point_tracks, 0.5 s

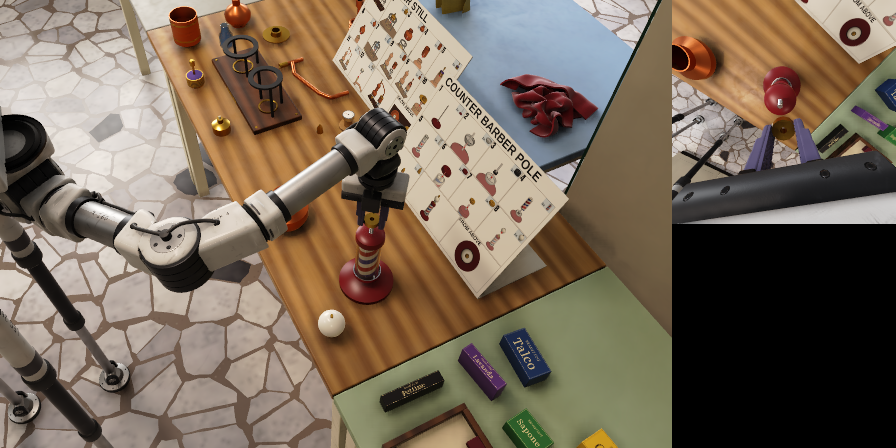R 67 -8 1163, -2 60 80, 97 19 -12, 28. Base. Camera 1180, 2 -60 -80
0: (375.1, 176.3, 1.067)
1: (358.1, 216.5, 1.166)
2: (383.5, 221.4, 1.160)
base: (0.000, 0.000, 0.000)

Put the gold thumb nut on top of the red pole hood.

0: (376.2, 172.3, 1.077)
1: (366.7, 214.0, 1.174)
2: (377.1, 215.9, 1.171)
